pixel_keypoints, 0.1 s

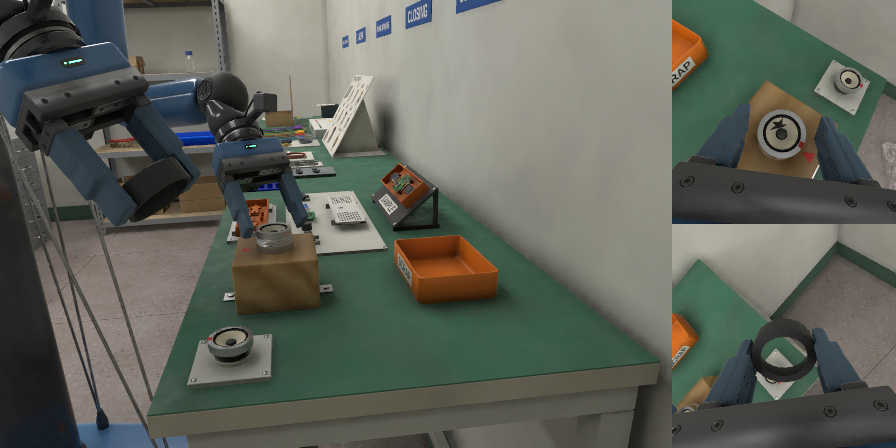R -148 -29 391, 63 77 2, -51 43 -74, 56. L -84 -4 655, 39 84 -38, -86 19 -47, 67. Camera 305, -4 -95 -31

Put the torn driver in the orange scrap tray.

R221272500345424487284468515 L409390500420499513455488488
